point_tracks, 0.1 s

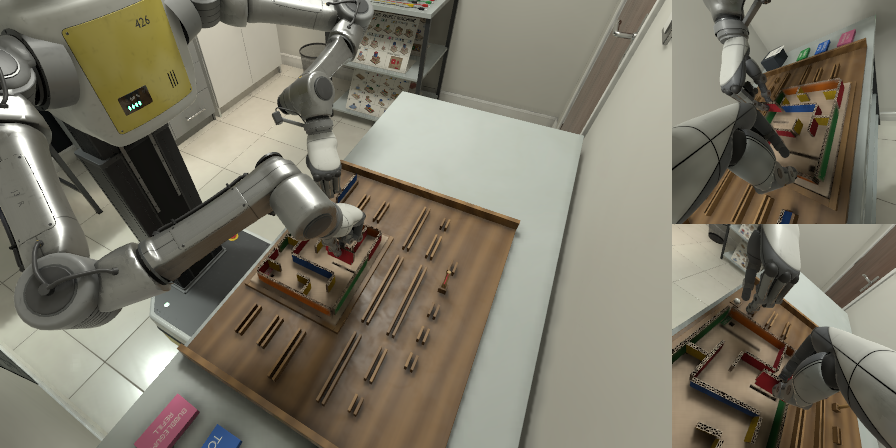R 8 50 742, 4 70 71, 56 -60 57, 0, tips 17 43 134, 18 60 135, 7 49 68, -11 46 60. L -35 -66 850, 1 70 72, -26 -69 67, 7, tips 16 -34 134, 17 -67 136, 7 -48 78, -11 -44 71. Base. Camera 698, -3 -65 -76
0: (336.9, 204.5, 0.657)
1: (336.2, 250.4, 0.736)
2: (341.5, 244.2, 0.747)
3: (0.017, 0.043, 0.134)
4: (0.018, 0.060, 0.135)
5: (0.007, 0.049, 0.068)
6: (-0.011, 0.046, 0.060)
10: (317.7, 153.3, 0.764)
11: (318.9, 191.9, 0.859)
12: (321.4, 199.1, 0.841)
13: (0.016, -0.034, 0.134)
14: (0.017, -0.067, 0.136)
15: (0.007, -0.048, 0.078)
16: (-0.011, -0.044, 0.071)
base: (0.000, 0.000, 0.000)

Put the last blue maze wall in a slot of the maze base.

0: (340.1, 203.7, 0.663)
1: (339.6, 249.5, 0.742)
2: (344.3, 242.9, 0.754)
3: (0.018, 0.055, 0.130)
4: (0.020, 0.049, 0.131)
6: (-0.011, 0.045, 0.061)
10: (330.2, 142.1, 0.790)
11: (328.9, 180.4, 0.885)
12: (335.2, 186.2, 0.870)
13: (0.016, -0.035, 0.134)
15: (0.007, -0.048, 0.080)
16: (-0.011, -0.044, 0.070)
base: (0.000, 0.000, 0.001)
